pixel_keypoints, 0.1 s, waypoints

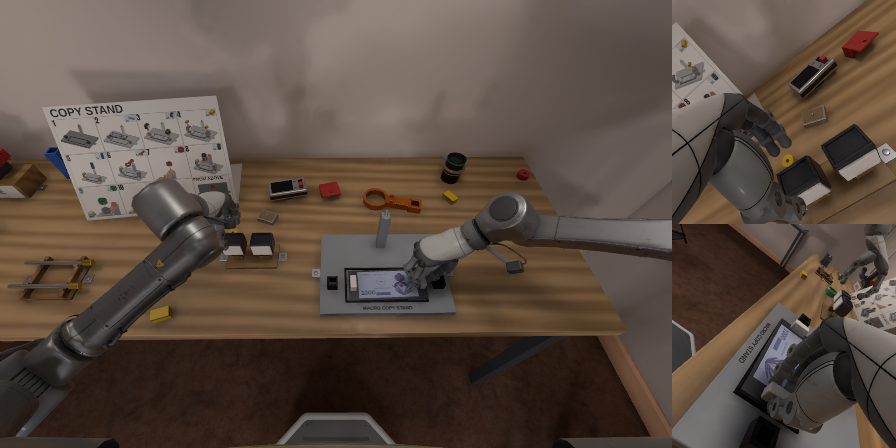R 199 126 700, -11 64 76, -99 -3 -12, 8, tips 16 37 134, 26 62 135, 7 61 135, -11 47 60. L -247 19 701, 0 62 78, 1 78 -62, 56, tips 13 -15 134, 25 -87 135, 6 -87 135, -11 -43 72. Base. Head 0 52. Camera 674, 0 -62 -79

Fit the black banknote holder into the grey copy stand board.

R603535503588580501581581502t501519493i497489496m499486492r500499500 L377457500390533497397490503t500500500i500500500m500500500r501500500 B500500500
